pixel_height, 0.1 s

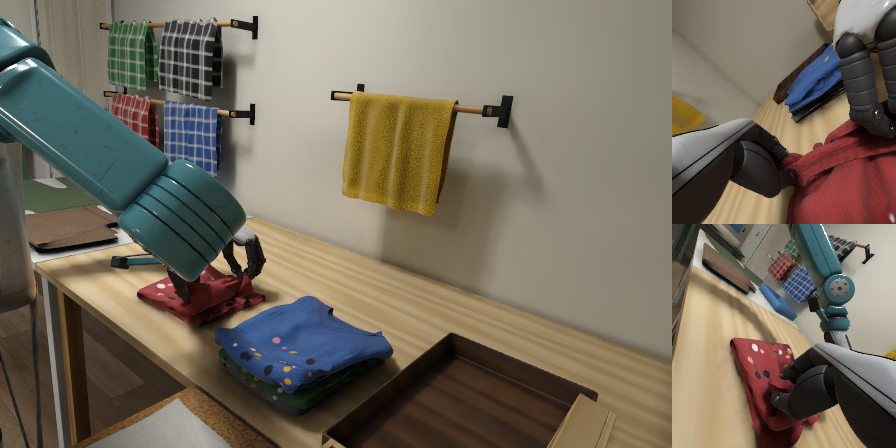R -258 409 825, -1 97 24, -6 -24 97, 2, tips 16 42 123, 21 59 125, 4 59 125. L -166 410 937, 20 98 -7, -93 21 32, 2, tips 17 -41 122, 21 -58 125, 5 -57 124. Base. Camera 462, 2 28 96, 100 -8 0

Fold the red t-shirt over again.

R186293052499501500498t500507497i500492497m501496498 L244274052500500500498t500491497i500509497m499503499 B500500500
